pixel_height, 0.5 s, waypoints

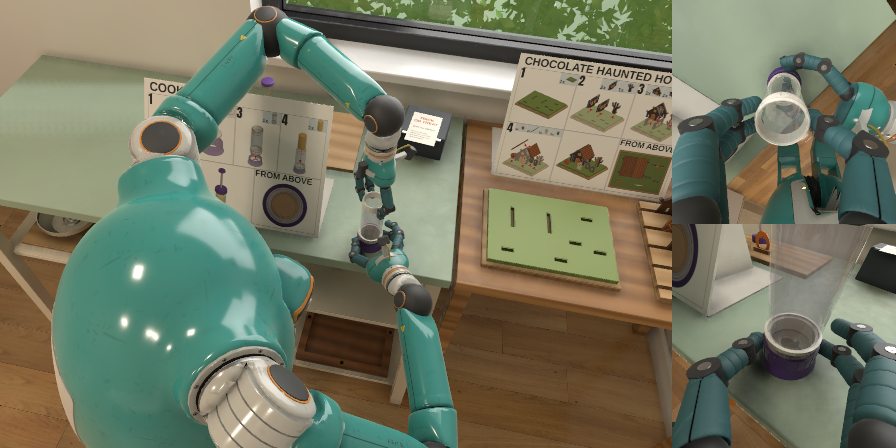R 98 927 706, -30 33 89, 92 -16 37, 57, tips 0 -28 147, 12 54 146, -12 40 147. L 103 822 717, 1 100 0, 43 -1 -90, 41, tips 0 29 145, 12 -29 146, -12 -29 146. Base. Camera 954, 2 78 63, 100 -3 0

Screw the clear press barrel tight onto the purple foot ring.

R367237026500500500486t500515496i500500500m500477496 L373203132500620500485t500475491i500521494m500519495 B500500500
